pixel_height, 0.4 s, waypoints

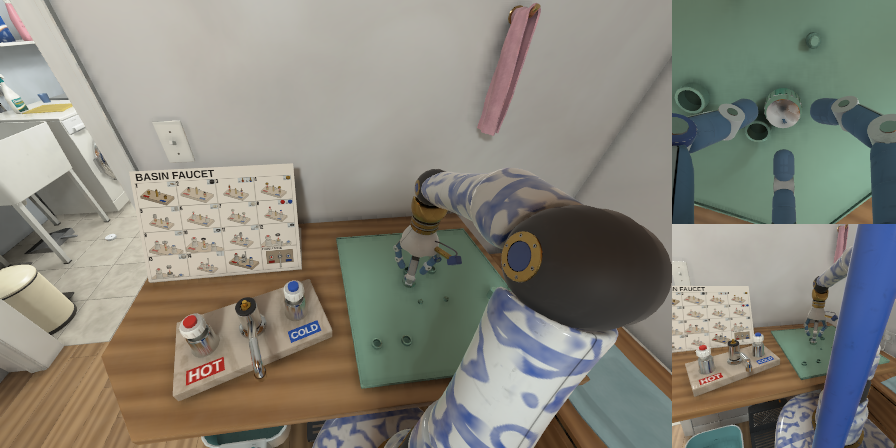R 198 514 444, 0 100 -1, -99 0 -12, 46, tips 0 -31 147, 27 15 147, -27 15 147. Base. Camera 571, 0 62 78, 100 0 0

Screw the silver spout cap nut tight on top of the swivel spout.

R409278027500500500499t500500500i500500500m500500500 B500500500
